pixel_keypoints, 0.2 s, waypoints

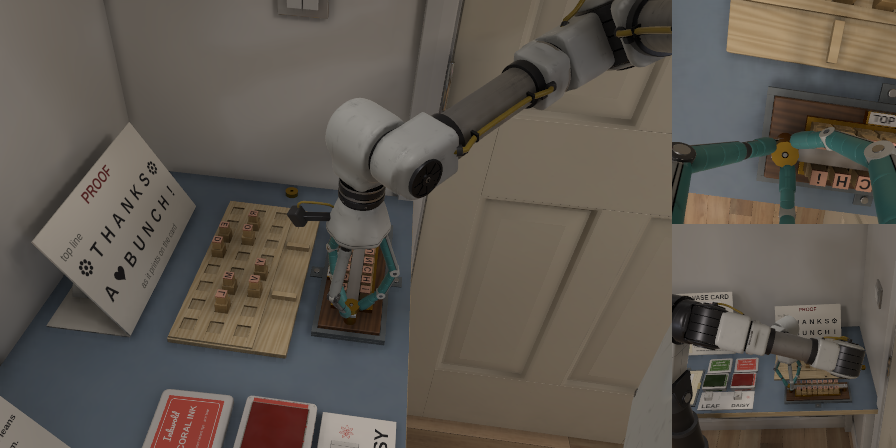R 23 122 851, -5 77 64, 48 -54 69, 18, tips 0 -14 198, 16 4 199, -12 11 199. Base. Camera 691, 5 -77 -64

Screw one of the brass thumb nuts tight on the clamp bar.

R520530500512624507518612492t500504498i492498497m506494498 B500500500
